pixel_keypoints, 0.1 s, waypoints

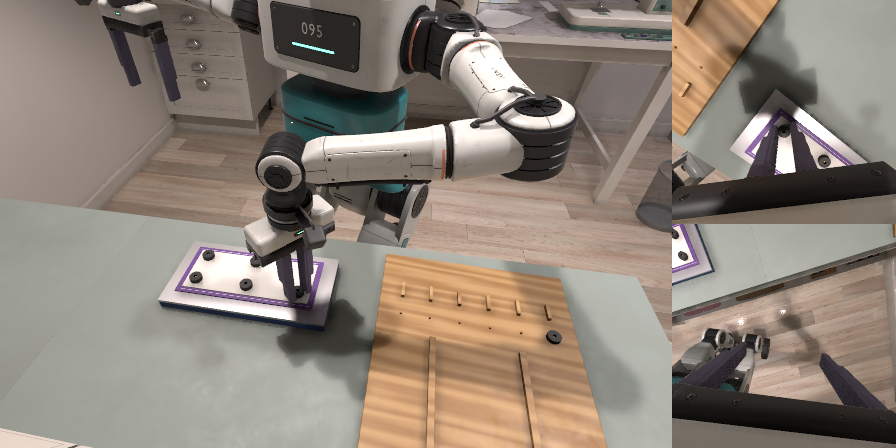R -401 -301 864, 0 74 67, -82 -38 42, 128. L -66 112 680, 0 74 67, -80 41 -44, 21. Base. Camera 587, 0 -74 -67

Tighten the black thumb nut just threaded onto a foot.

R299207500 L456520500456597510467591491 B500500500
